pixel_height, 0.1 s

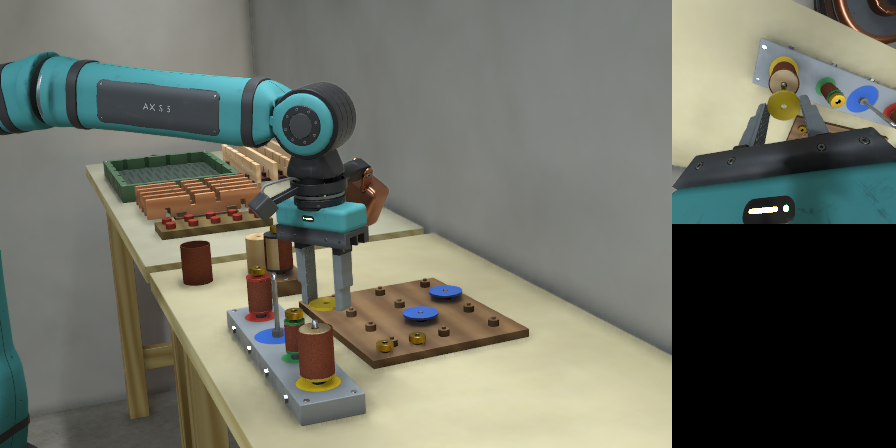R -32 379 1163, 1 100 0, -78 1 63, 44. Camera 517, -1 24 97, 100 5 0

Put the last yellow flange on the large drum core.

R314302134499496501490
